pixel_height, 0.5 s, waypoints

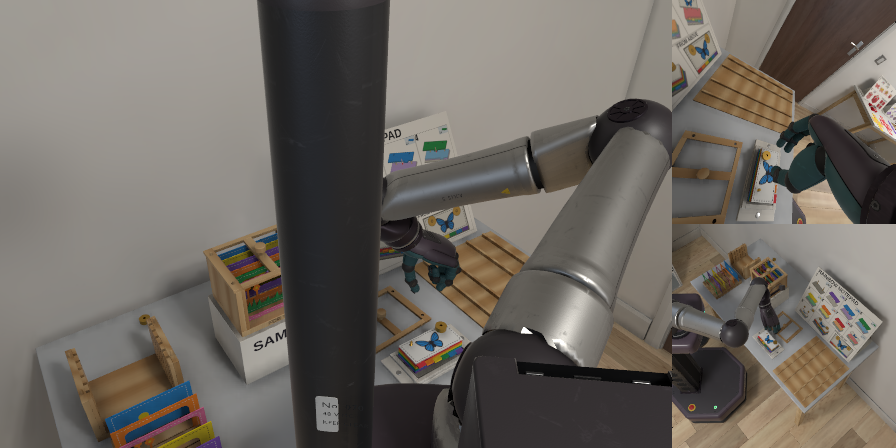R 153 659 755, 0 100 0, 96 0 30, 29, tips 15 25 124, 24 69 125, 6 69 125, -10 41 62, -21 39 57. Base. Camera 811, -1 57 82, 100 1 0

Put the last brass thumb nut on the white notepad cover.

R370241243500429500499t500500500i500500500m500499499r500500503l500500501
